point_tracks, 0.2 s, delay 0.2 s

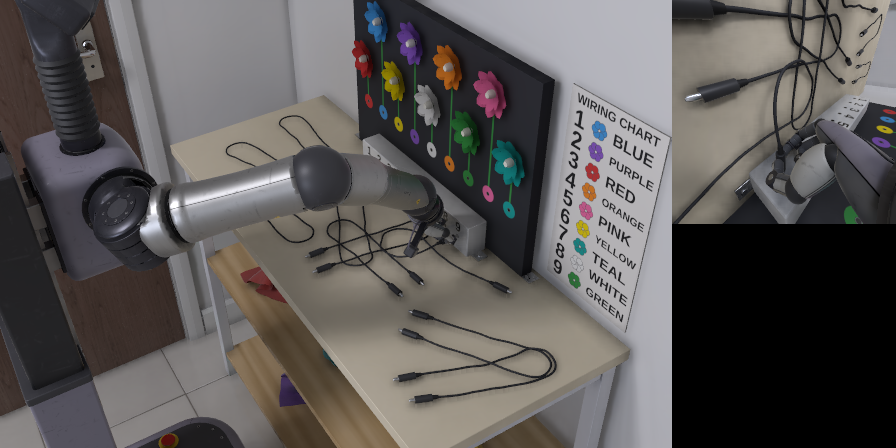R 214 33 1538, 73 50 46, -44 -18 88, 2, tips 15 28 90, 15 48 92, 5 37 53, -9 36 46. Base. Camera 1013, -6 -79 -62
0: (404.3, 207.8, 1.482)
1: (450.9, 241.3, 1.528)
2: (444.4, 238.9, 1.548)
3: (0.015, 0.028, 0.090)
4: (0.015, 0.048, 0.092)
5: (0.005, 0.037, 0.053)
6: (-0.009, 0.036, 0.046)
base: (0.000, 0.000, 0.000)

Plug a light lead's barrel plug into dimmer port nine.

0: (405.7, 206.8, 1.482)
1: (452.0, 240.2, 1.529)
2: (446.1, 238.1, 1.546)
3: (0.017, 0.048, 0.078)
4: (0.019, 0.029, 0.079)
6: (-0.009, 0.036, 0.047)
